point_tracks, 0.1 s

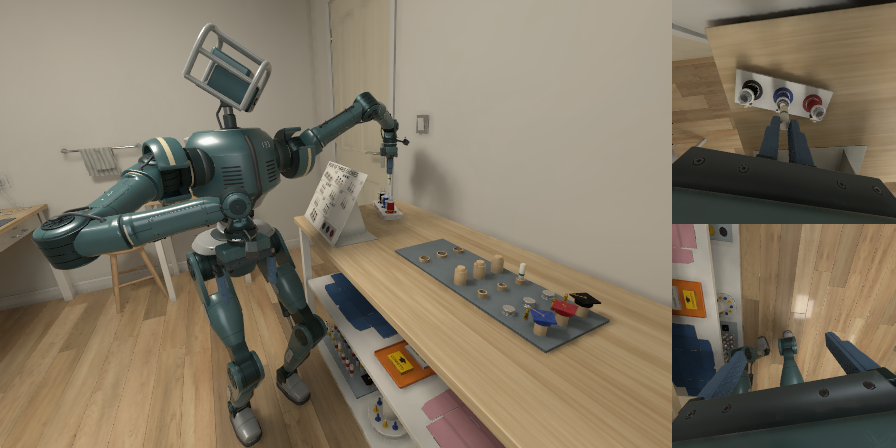R -201 150 709, 5 94 35, -73 27 -63, 110. L 259 -256 1467, 4 94 34, 7 34 -94, 13. Base. Camera 484, -5 -94 -34
0: (241.7, 240.2, 0.668)
1: (273.3, 276.6, 0.750)
2: (222.8, 298.8, 0.668)
10: (389.0, 145.0, 1.426)
11: (389.2, 171.0, 1.452)
12: (387.6, 169.8, 1.483)
base: (0.000, 0.000, 0.000)

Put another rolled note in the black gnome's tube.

0: (241.7, 239.9, 0.668)
1: (273.3, 276.4, 0.750)
2: (222.7, 298.6, 0.668)
10: (384.7, 143.9, 1.478)
11: (385.0, 169.0, 1.505)
12: (383.6, 167.9, 1.534)
